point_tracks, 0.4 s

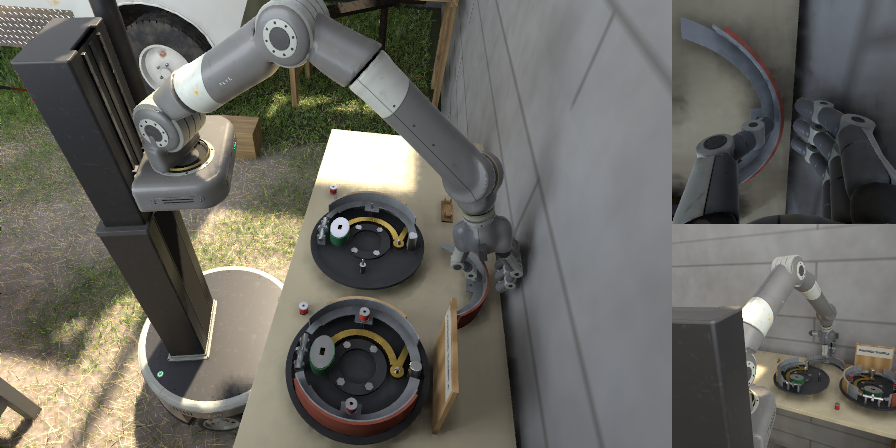R 333 109 934, 33 70 64, 92 -10 -37, 25, tips 0 -25 176, 30 23 178, 0 23 178, -30 22 178. Base. Camera 827, 0 -69 -73
0: (481.4, 235.5, 0.858)
1: (476.8, 273.2, 0.943)
2: (498.5, 272.0, 0.926)
3: (0.000, -0.025, 0.176)
4: (0.030, 0.023, 0.178)
5: (0.000, 0.023, 0.178)
6: (-0.030, 0.022, 0.178)
base: (0.000, 0.000, 0.000)

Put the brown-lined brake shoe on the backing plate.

0: (479.2, 240.2, 0.869)
1: (474.8, 277.2, 0.954)
2: (496.3, 276.1, 0.937)
4: (0.030, 0.022, 0.178)
